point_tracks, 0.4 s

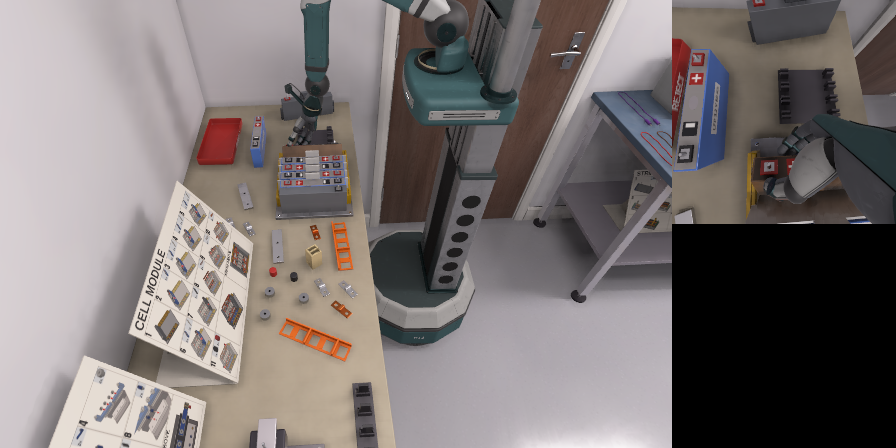R -145 -275 1409, -57 79 23, 36 -1 93, 40, tips 15 21 124, 21 74 125, 4 76 125. Base. Camera 936, -1 -67 -74
0: (312.4, 113.9, 1.381)
1: (289.1, 141.9, 1.381)
2: (297.0, 144.9, 1.436)
3: (0.015, 0.021, 0.124)
4: (0.021, 0.074, 0.125)
5: (0.004, 0.076, 0.125)
base: (0.000, 0.000, 0.000)

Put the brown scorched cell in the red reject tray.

0: (309.6, 111.1, 1.380)
1: (293.4, 143.7, 1.377)
2: (299.2, 144.8, 1.434)
3: (0.015, 0.020, 0.125)
5: (0.004, 0.074, 0.125)
